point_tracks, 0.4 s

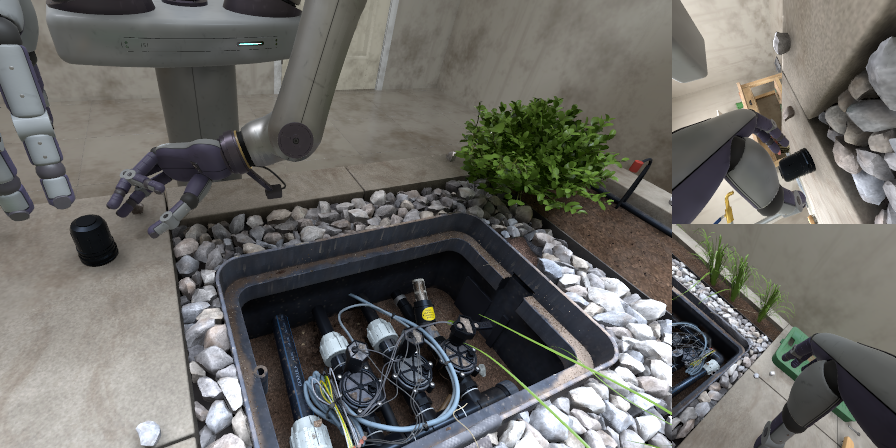R -224 -57 270, -11 77 63, 50 59 -63, 106, tips 16 -12 136, 28 115 137, 5 116 138, -18 116 134. L -282 -11 517, -55 74 -38, 82 39 -42, 68, tips 17 -9 136, 26 -93 138, 6 -94 138, -11 -31 88. Camera 967, 11 -77 -63
0: (-54.6, -54.6, 0.195)
1: (37.6, 113.1, 0.310)
2: (33.7, 191.3, 0.230)
3: (0.016, -0.012, 0.136)
4: (0.028, 0.115, 0.137)
5: (0.005, 0.116, 0.138)
6: (-0.018, 0.116, 0.134)
10: (196.4, 158.4, 0.563)
11: (157.0, 227.2, 0.499)
12: (120.5, 203.6, 0.535)
13: (0.017, -0.009, 0.136)
14: (0.026, -0.093, 0.138)
15: (0.006, -0.094, 0.138)
16: (-0.011, -0.031, 0.088)

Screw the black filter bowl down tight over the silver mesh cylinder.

0: (-55.0, -54.7, 0.195)
1: (37.4, 113.0, 0.310)
2: (33.3, 191.3, 0.230)
10: (182.0, 158.6, 0.569)
11: (144.5, 228.2, 0.508)
12: (105.9, 203.5, 0.539)
14: (0.026, -0.094, 0.138)
15: (0.005, -0.094, 0.138)
